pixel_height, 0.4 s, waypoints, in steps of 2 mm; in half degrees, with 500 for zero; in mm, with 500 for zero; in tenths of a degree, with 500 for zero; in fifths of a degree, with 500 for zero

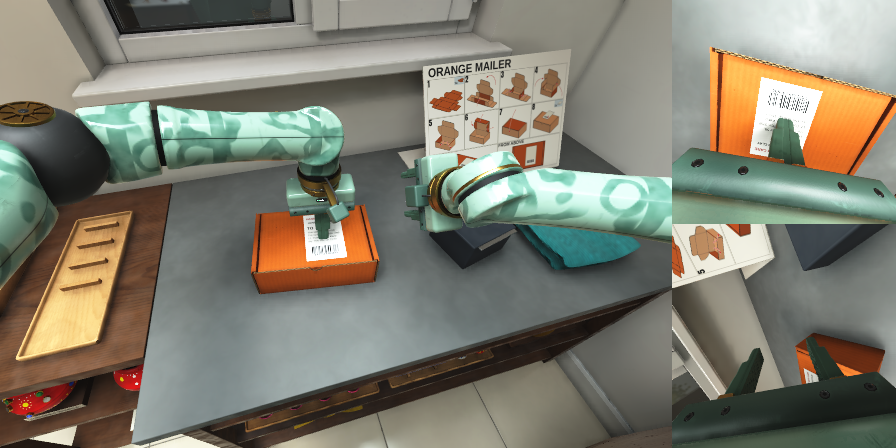R 136 367 402, -19 67 71, 12 74 -66, 60. L -25 438 372, 1 100 0, -99 1 -13, 0. Base. Head 2 48. Camera 1289, 0 74 67, 100 0 0

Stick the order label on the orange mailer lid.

R409193461499500500500 L324246424500500500500 B500500500
